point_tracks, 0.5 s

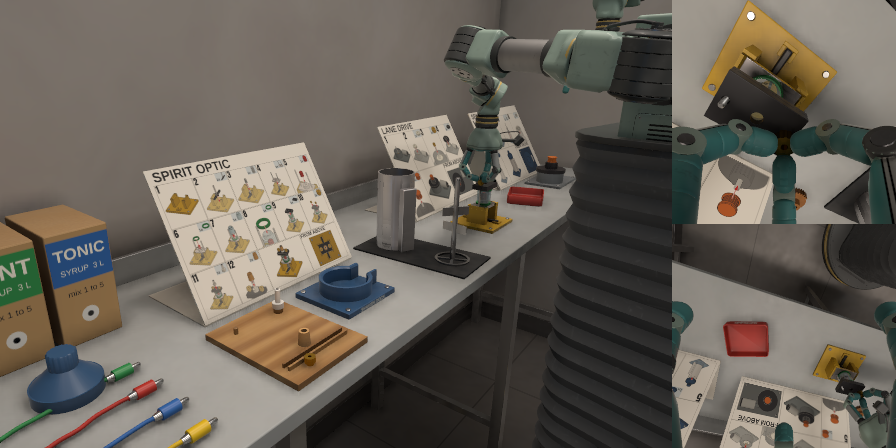R 737 -379 1396, 0 95 31, -79 20 -58, 142, tips 0 -82 147, 71 41 147, -71 41 147. L 404 -119 1382, 0 95 32, 43 29 -86, 12, tips 0 14 132, 12 -7 132, -12 -7 132. Base. Camera 458, -1 -95 -32
0: (604.1, 43.0, 1.358)
1: (610.5, 87.3, 1.443)
2: (582.5, 89.5, 1.349)
3: (0.000, -0.082, 0.147)
4: (0.071, 0.041, 0.147)
5: (-0.071, 0.041, 0.147)
10: (484.2, 137.0, 1.344)
11: (484.0, 181.5, 1.369)
12: (476.2, 179.0, 1.396)
13: (0.000, 0.014, 0.132)
14: (0.012, -0.007, 0.132)
15: (-0.012, -0.007, 0.132)
base: (0.000, 0.000, 0.000)

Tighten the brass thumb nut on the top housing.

0: (604.0, 43.0, 1.358)
1: (610.5, 87.3, 1.443)
2: (582.5, 89.5, 1.349)
10: (484.2, 137.6, 1.344)
11: (483.1, 182.1, 1.368)
12: (477.3, 179.5, 1.397)
13: (0.000, 0.015, 0.132)
14: (0.013, -0.007, 0.132)
15: (-0.013, -0.007, 0.132)
